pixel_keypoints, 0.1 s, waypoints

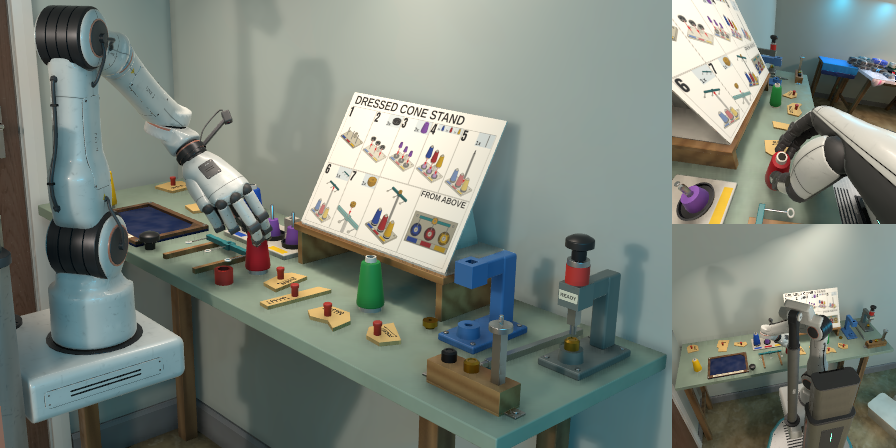R -168 16 1977, 38 80 45, 47 25 -85, 31, tips 21 40 176, 34 93 178, 9 93 177, -14 58 85, -30 57 77. Base. Camera 1490, 0 -96 -30

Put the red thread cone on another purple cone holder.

R393438500415505497422512503t502516496i499492498m500494498r500501497l500501498 B500500500
